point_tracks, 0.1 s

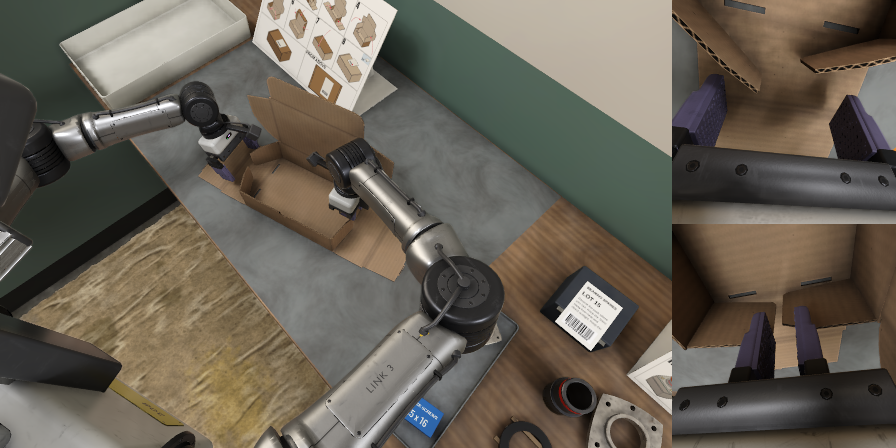R 33 -36 910, 3 43 90, 51 -79 36, 21. L -234 -156 1010, 32 56 76, -50 78 -37, 94. Base. Camera 878, -2 -44 -90
0: (350.3, 177.7, 0.801)
1: (345.5, 214.0, 0.902)
2: (354.7, 199.5, 0.917)
10: (211.8, 121.9, 0.918)
11: (224.6, 176.3, 0.989)
12: (252.2, 142.2, 1.031)
base: (0.000, 0.000, 0.000)

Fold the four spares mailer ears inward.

0: (350.2, 181.2, 0.811)
1: (344.9, 217.5, 0.911)
2: (354.2, 203.0, 0.926)
10: (211.3, 122.5, 0.919)
11: (223.9, 176.9, 0.989)
12: (251.8, 142.9, 1.031)
